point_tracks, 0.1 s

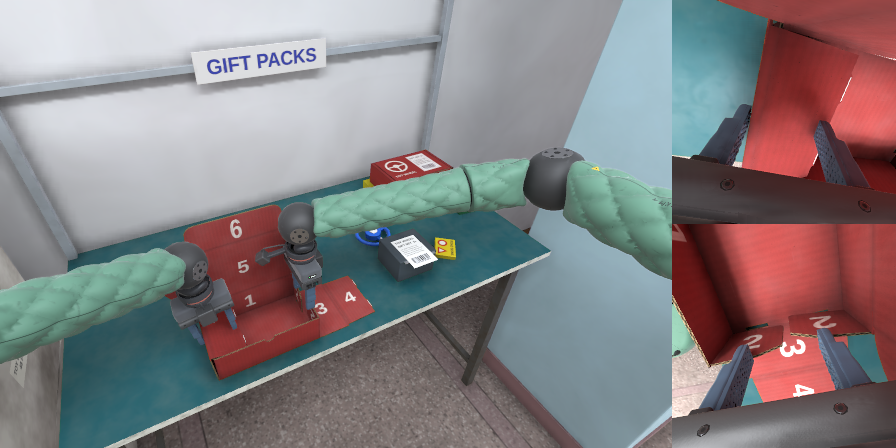R -76 164 915, -1 79 61, -46 -54 70, 63. L -263 234 848, 10 76 64, 87 -38 31, 62. Base. Camera 773, 1 -79 -61
0: (300.5, 254.7, 0.842)
1: (310.2, 304.4, 0.886)
2: (296.2, 280.9, 0.944)
10: (197.8, 294.7, 0.771)
11: (233.6, 321.0, 0.861)
12: (197.3, 338.2, 0.835)
base: (0.000, 0.000, 0.000)

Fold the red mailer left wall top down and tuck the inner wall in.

0: (301.1, 258.0, 0.848)
1: (310.9, 307.4, 0.891)
2: (296.9, 283.7, 0.950)
10: (202.8, 297.1, 0.781)
11: (229.6, 327.6, 0.867)
12: (198.4, 340.1, 0.841)
